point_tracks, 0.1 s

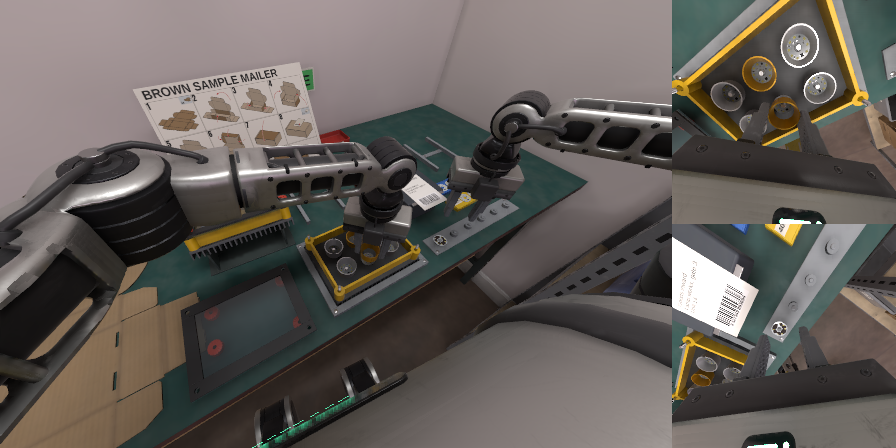R 275 -25 496, 0 65 76, 96 21 -18, 42. L 72 53 471, 0 65 76, 96 21 -17, 40. Base. Head -23 50. Camera 461, 0 -64 -77
0: (487.7, 166.0, 0.404)
1: (444.7, 208.7, 0.501)
2: (474.2, 214.4, 0.490)
10: (377.5, 208.6, 0.379)
11: (383.5, 251.5, 0.466)
12: (355.2, 245.0, 0.476)
base: (0.000, 0.000, 0.000)
head: (-0.396, 0.871)

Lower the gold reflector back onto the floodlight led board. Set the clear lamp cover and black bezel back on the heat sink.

0: (487.5, 166.1, 0.404)
1: (444.6, 208.8, 0.501)
2: (474.1, 214.5, 0.490)
10: (376.9, 210.8, 0.383)
11: (382.8, 252.8, 0.470)
12: (355.1, 246.4, 0.481)
